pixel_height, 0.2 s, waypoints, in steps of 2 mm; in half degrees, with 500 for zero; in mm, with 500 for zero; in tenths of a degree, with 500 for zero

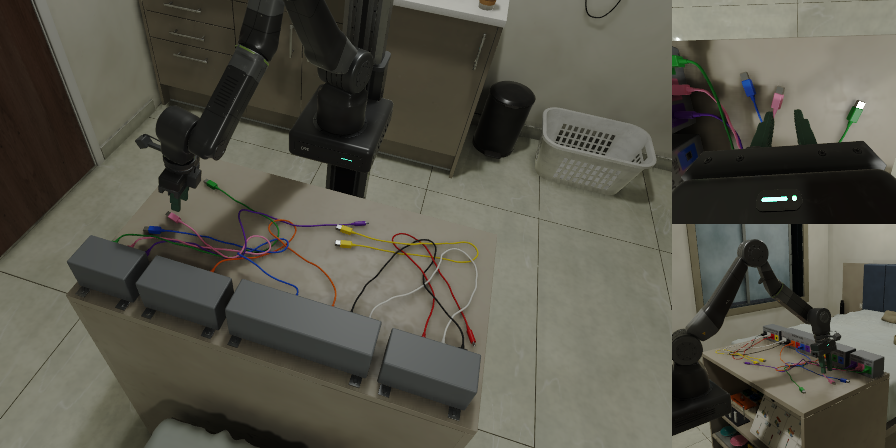R -312 826 806, -17 98 4, 23 0 97, 29. Base. Camera 1739, 5 74 67, 100 -7 0

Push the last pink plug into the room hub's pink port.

R174205453500527500500
